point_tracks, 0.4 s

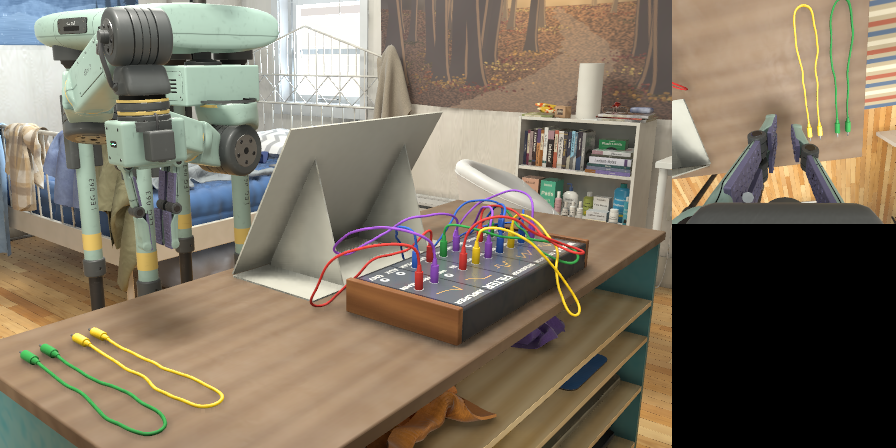R -233 13 855, 3 97 23, -77 17 -62, 18. Base. Camera 368, 0 -97 -24
0: (145.6, 140.3, 0.827)
1: (168.0, 230.8, 0.867)
2: (140.7, 236.1, 0.844)
base: (0.000, 0.000, 0.000)

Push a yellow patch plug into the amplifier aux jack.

0: (99.6, 190.6, 0.834)
1: (120.0, 277.8, 0.876)
2: (93.6, 284.8, 0.849)
